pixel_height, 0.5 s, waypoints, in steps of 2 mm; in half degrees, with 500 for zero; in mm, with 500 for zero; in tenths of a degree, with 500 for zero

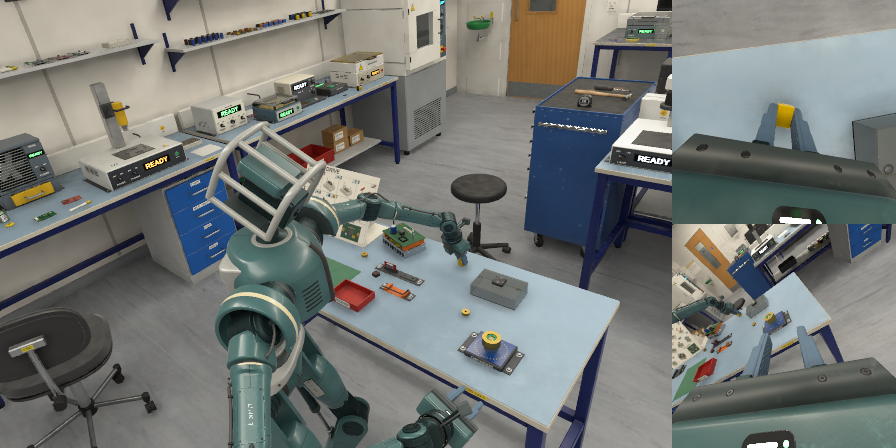R 187 870 702, 64 31 70, 62 32 -71, 36. L 361 1078 1510, 31 94 17, 45 1 -89, 20. Base. Camera 1883, -6 50 87, 99 12 0

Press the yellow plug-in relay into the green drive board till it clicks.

R468398507500500500500 L452243434500471499481
